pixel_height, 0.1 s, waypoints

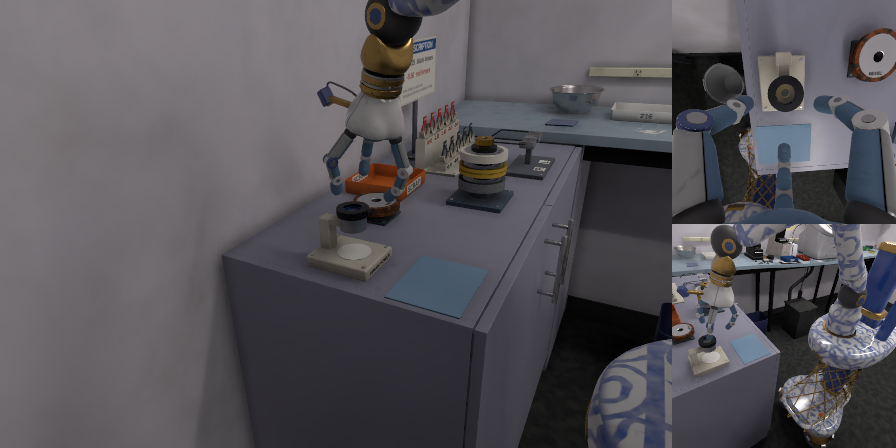R 31 252 707, -17 97 19, 89 7 46, 77, tips 0 -47 147, 40 23 146, -40 23 146. Base. Camera 410, -2 42 91, 100 5 0

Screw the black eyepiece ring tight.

R369176169514495511501t500500500i501501501m499500500 B500499500
